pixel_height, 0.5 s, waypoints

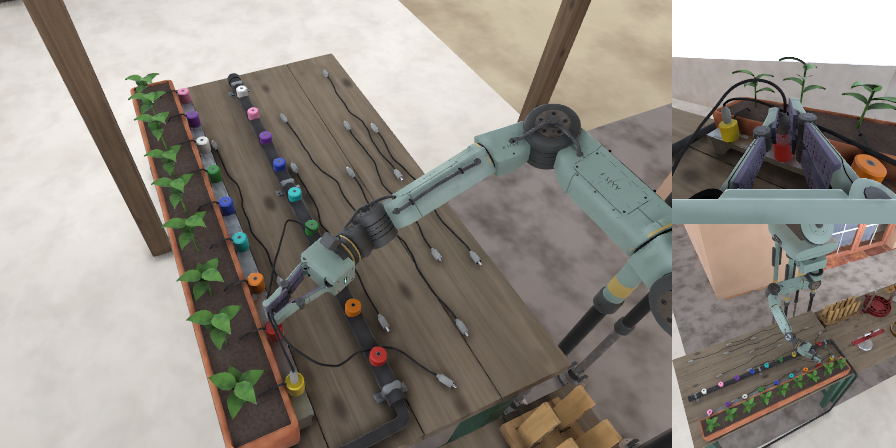R -97 718 396, -70 3 -71, -72 -2 70, 11. Base. Camera 841, 0 78 63, 100 0 0

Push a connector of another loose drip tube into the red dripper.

R276311119500500500489 B500500501
